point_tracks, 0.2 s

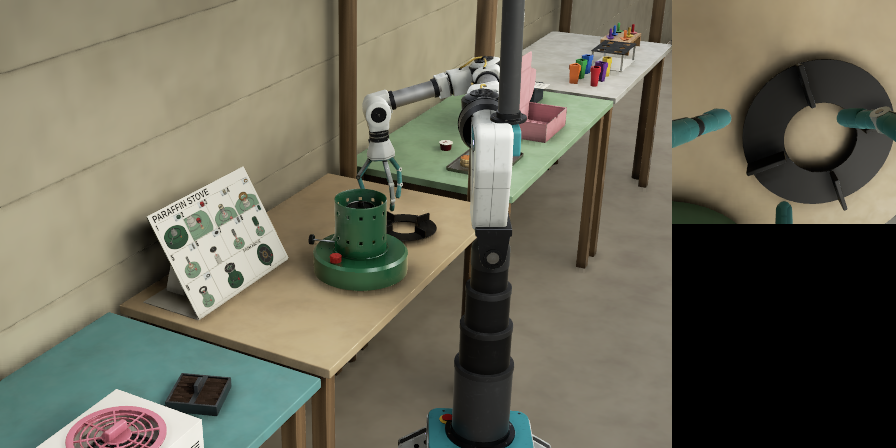R 154 -70 3050, 11 91 40, 97 -1 -25, 102, tips 0 -57 199, 50 29 200, -50 29 200. Base. Camera 1288, -1 -91 -41
0: (381.0, 164.1, 3.003)
1: (365.4, 200.5, 3.066)
2: (403.8, 200.1, 3.035)
3: (0.000, -0.057, 0.199)
4: (0.050, 0.029, 0.200)
5: (-0.050, 0.029, 0.200)
base: (0.000, 0.000, 0.000)

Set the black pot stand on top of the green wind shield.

0: (381.0, 171.5, 3.013)
1: (365.3, 208.2, 3.073)
2: (404.0, 206.7, 3.049)
4: (0.049, 0.029, 0.199)
5: (-0.049, 0.029, 0.199)
